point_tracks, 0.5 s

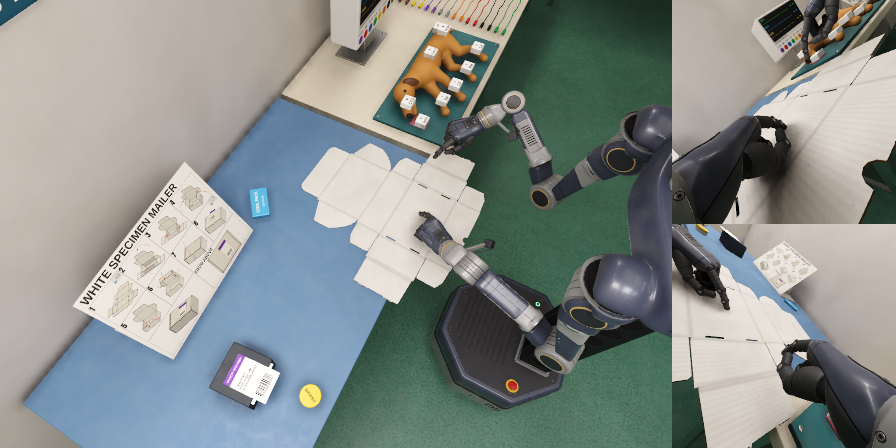R 370 -234 1352, -28 53 80, -93 7 -37, 0, tips 33 78 94, 29 104 123, 5 40 64, -10 38 58, -22 37 55. L 277 29 1282, -20 11 97, 41 91 -2, 0, tips 33 -78 94, 30 -107 123, 6 -40 64, -10 -38 59, -22 -38 55. Base. Camera 1923, 0 -48 -88
0: (467.7, 125.3, 1.256)
1: (450.6, 151.6, 1.356)
2: (445.5, 151.7, 1.349)
3: (0.033, 0.078, 0.094)
4: (0.029, 0.104, 0.123)
5: (0.005, 0.040, 0.064)
6: (-0.010, 0.038, 0.058)
7: (-0.022, 0.037, 0.055)
10: (441.5, 228.5, 1.166)
11: (425.5, 235.2, 1.282)
12: (422.8, 229.4, 1.283)
13: (0.033, -0.078, 0.094)
14: (0.030, -0.107, 0.123)
15: (0.006, -0.040, 0.064)
16: (-0.010, -0.038, 0.059)
17: (-0.022, -0.038, 0.055)
base: (0.000, 0.000, 0.000)

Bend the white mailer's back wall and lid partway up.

0: (439.4, 102.3, 1.285)
1: (423.4, 130.2, 1.382)
2: (418.6, 130.2, 1.373)
3: (0.033, 0.078, 0.095)
4: (0.028, 0.109, 0.122)
6: (-0.010, 0.038, 0.059)
10: (446.6, 235.5, 1.181)
11: (422.9, 236.2, 1.294)
12: (421.3, 230.1, 1.290)
13: (0.032, -0.077, 0.096)
14: (0.027, -0.092, 0.126)
